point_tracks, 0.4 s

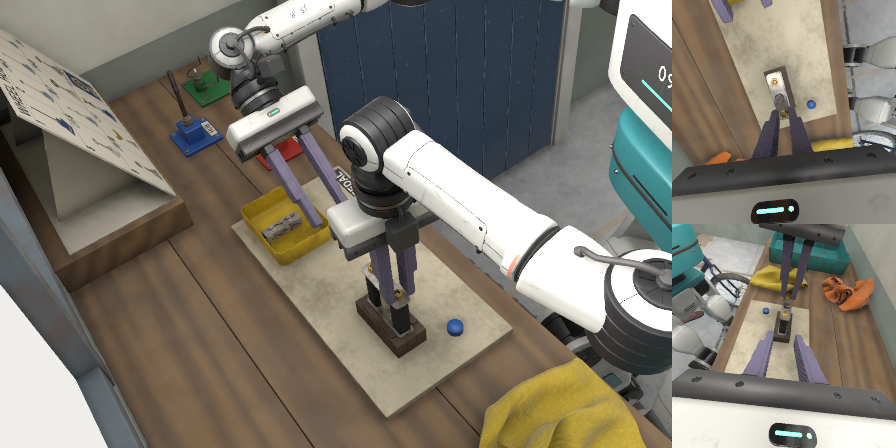R -11 -19 1004, 53 85 -3, -81 50 -30, 36. L 78 81 923, 14 66 73, 89 -41 20, 17. Camera 876, -14 -67 -73
0: (281.7, 136.3, 1.008)
1: (343.5, 199.4, 1.013)
2: (310.5, 219.3, 0.996)
10: (388.1, 224.0, 0.835)
11: (408.7, 280.3, 0.927)
12: (383.3, 292.6, 0.920)

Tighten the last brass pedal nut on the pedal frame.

0: (281.6, 136.2, 1.008)
1: (343.5, 199.4, 1.013)
2: (310.4, 219.2, 0.996)
10: (388.2, 224.1, 0.835)
11: (398.9, 275.0, 0.935)
12: (393.2, 298.0, 0.912)
